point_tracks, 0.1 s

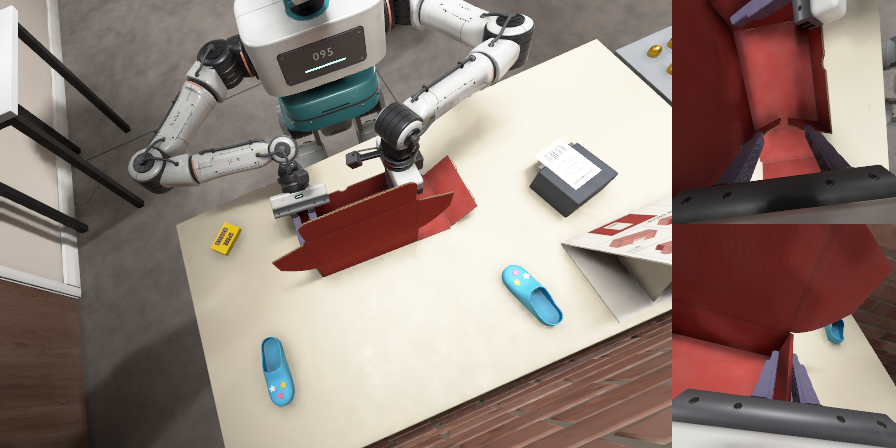R -47 79 860, 26 95 18, -95 29 -15, 21. L 145 -58 840, 16 41 90, -31 -85 44, 75. Base. Camera 1673, -17 -39 -91
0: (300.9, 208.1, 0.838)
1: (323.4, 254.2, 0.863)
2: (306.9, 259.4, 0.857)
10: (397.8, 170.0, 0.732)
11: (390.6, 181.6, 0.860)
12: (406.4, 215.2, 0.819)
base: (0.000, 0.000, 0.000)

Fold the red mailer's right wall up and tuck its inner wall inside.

0: (302.9, 211.4, 0.848)
1: (320.3, 258.4, 0.874)
2: (306.5, 262.0, 0.867)
10: (398.0, 173.8, 0.744)
11: (391.1, 183.6, 0.873)
12: (406.7, 217.6, 0.832)
